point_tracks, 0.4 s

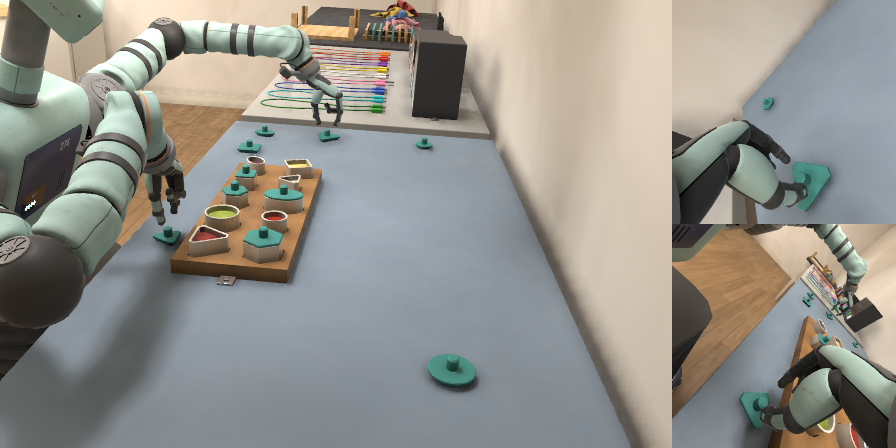R -267 -18 985, -5 90 42, 24 -40 88, 16, tips 13 19 104, 13 60 105, 5 36 62. L -21 -252 1522, -5 90 42, -100 -8 4, 17, tips 13 -19 105, 13 -60 106, 6 -37 63. Base. Camera 463, 5 -91 -42
0: (161.7, 138.6, 0.935)
1: (161.1, 216.0, 0.969)
2: (172.1, 207.2, 1.001)
3: (0.013, 0.019, 0.104)
4: (0.013, 0.060, 0.105)
5: (0.005, 0.036, 0.062)
10: (328.5, 70.6, 1.471)
11: (318.7, 119.5, 1.523)
12: (333.7, 120.5, 1.521)
13: (0.013, -0.019, 0.105)
14: (0.013, -0.060, 0.106)
15: (0.006, -0.037, 0.063)
base: (0.000, 0.000, 0.000)

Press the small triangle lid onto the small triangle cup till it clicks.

0: (162.2, 143.5, 0.937)
1: (161.7, 220.4, 0.972)
2: (172.6, 211.5, 1.004)
4: (0.012, 0.060, 0.105)
10: (328.7, 70.6, 1.470)
11: (318.9, 119.6, 1.522)
12: (333.9, 120.6, 1.520)
13: (0.013, -0.018, 0.104)
14: (0.013, -0.060, 0.105)
